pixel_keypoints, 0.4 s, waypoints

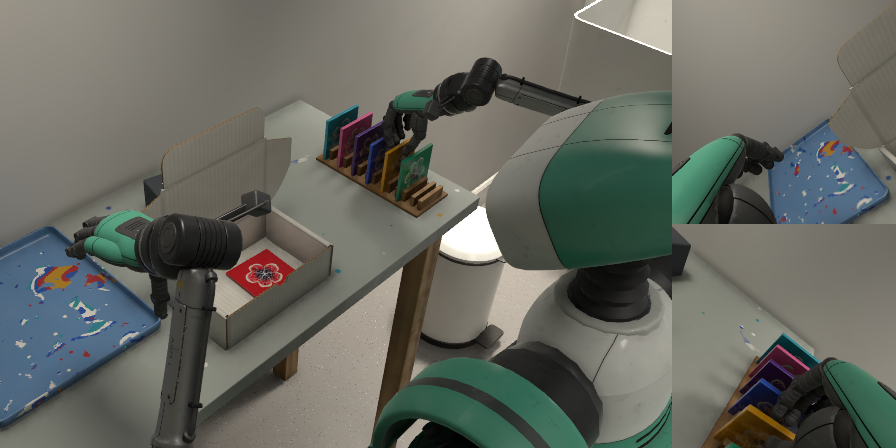R 117 -145 1429, -17 70 69, -73 -56 39, 16, tips 15 31 124, 21 62 125, 4 62 125, -12 63 121, -27 64 109. L -248 62 940, -28 61 74, 70 66 -29, 96, tips 15 12 123, 21 -106 124, 4 -106 125, -13 -107 122, -28 -104 102. Base. Camera 1732, 8 -77 -63

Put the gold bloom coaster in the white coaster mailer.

R576306504568392504556380502t500505500i500495500m500496501r500495500l500496500 L304482502325624502266527502 B500500500
